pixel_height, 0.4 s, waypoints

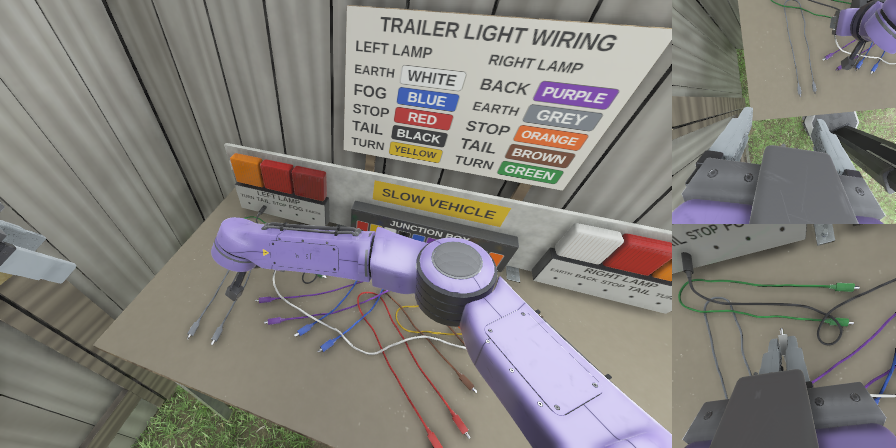R -135 562 421, 13 86 49, 95 4 -32, 11. L -403 324 248, 21 93 31, 83 0 -55, 80. Base. Head 0 46. Camera 627, 0 72 69, 100 0 0

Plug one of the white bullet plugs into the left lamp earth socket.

R277272022498500495489 L043255303 B500500500
